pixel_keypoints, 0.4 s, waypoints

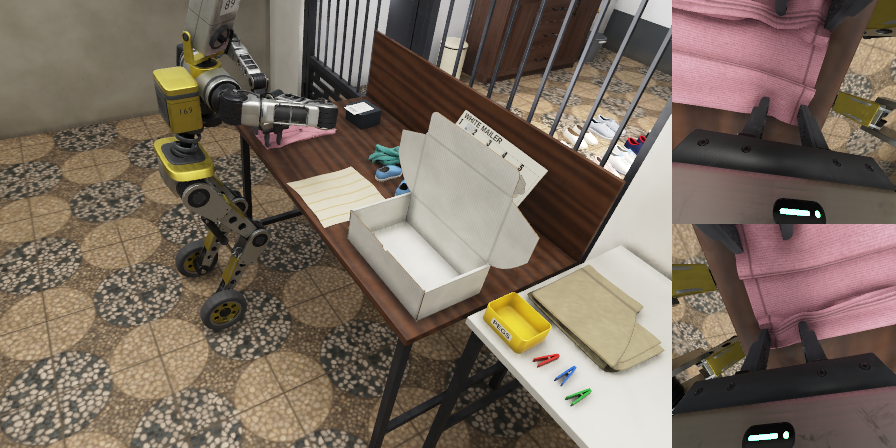R -259 -332 1952, -15 67 73, 86 -28 43, 40. L -314 -396 2020, -1 84 55, -86 27 -43, 40. Base. Camera 1824, 8 -76 -64

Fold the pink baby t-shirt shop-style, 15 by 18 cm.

R439342501432380503443376500 L424319502421361503431358501 B500500500
